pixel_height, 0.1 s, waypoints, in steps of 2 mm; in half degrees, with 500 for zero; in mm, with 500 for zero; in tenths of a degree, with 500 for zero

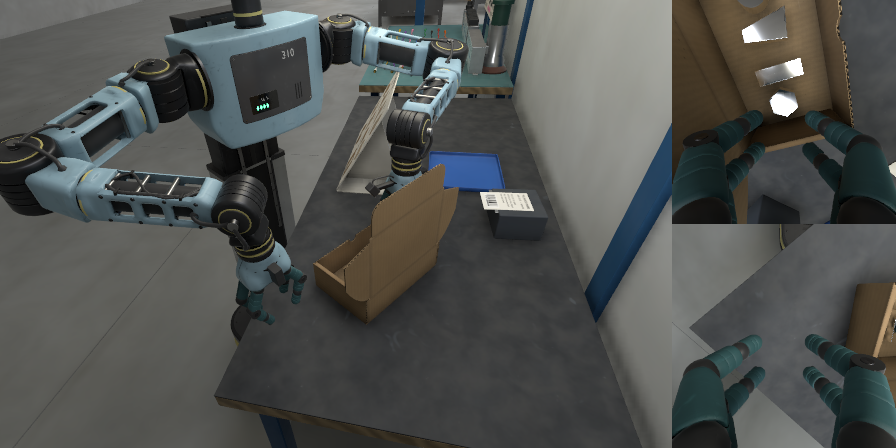R -137 516 442, 6 100 6, 74 -9 67, 40, tips 19 -28 131, 19 28 131, -19 28 131, -19 -28 131. L 118 524 662, 0 100 -2, -44 2 90, 39, tips 19 28 131, 19 -28 131, -19 -28 131, -19 28 131. Base. Camera 1435, -4 62 79, 100 6 0

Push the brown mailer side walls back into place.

R278299460500500499499t500500500i500500500m500500500r500500500 L404218458499537500501t500500500i500500500m500500500r500500500 B500500500
